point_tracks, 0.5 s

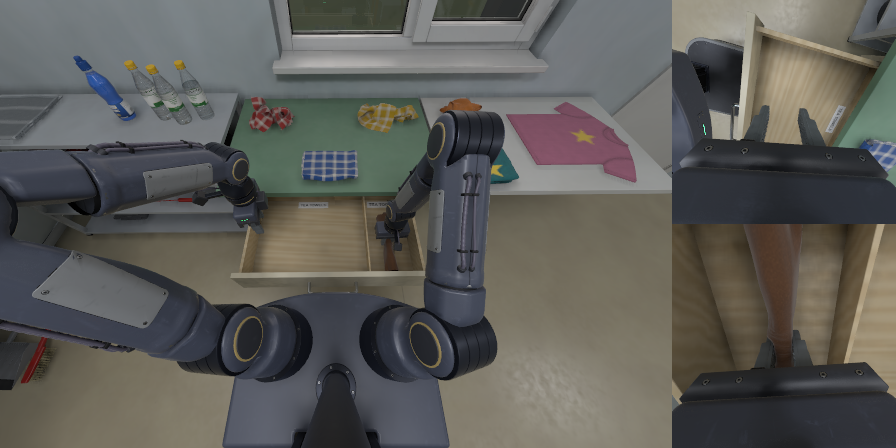R 195 68 865, 1 50 87, -100 5 -2, 20. L -213 -4 623, 0 50 87, -17 -86 49, 40. Base. Head 0 60. Camera 1432, 0 -50 -87
0: (392.3, 225.3, 0.761)
1: (390.8, 240.3, 0.865)
2: (380.4, 240.8, 0.864)
10: (242.9, 195.4, 0.519)
11: (258.3, 212.5, 0.638)
12: (258.3, 230.8, 0.609)
base: (0.000, 0.000, 0.000)
head: (0.000, 1.050)

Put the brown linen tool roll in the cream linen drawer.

0: (386.8, 227.1, 0.771)
1: (385.4, 241.7, 0.875)
2: (376.2, 242.1, 0.875)
10: (243.0, 195.4, 0.519)
11: (258.4, 212.5, 0.638)
12: (258.4, 230.8, 0.609)
